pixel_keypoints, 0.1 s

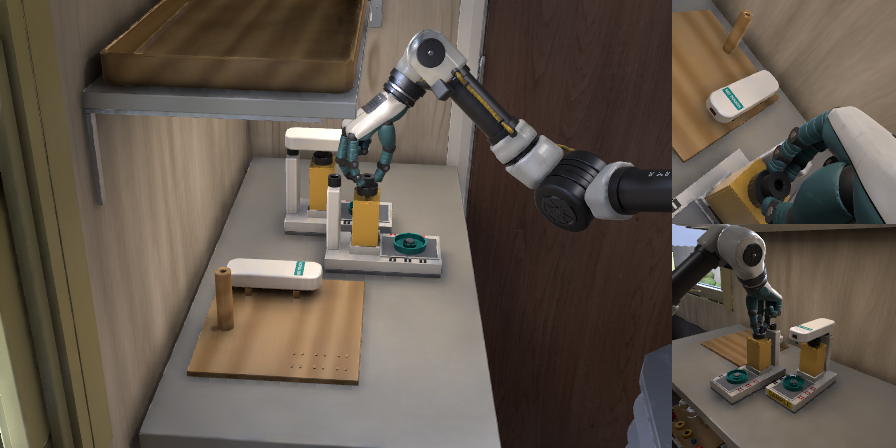R 51 -80 1336, -1 89 46, -95 13 -27, 19, tips 15 27 124, 24 60 126, 6 62 126, -10 40 66, -22 39 60. Base. Camera 715, 2 -88 -47

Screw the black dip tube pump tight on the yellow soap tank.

R532324501536428495523427506t501515497i499498498m500495497r500500497l501500497 B500500500
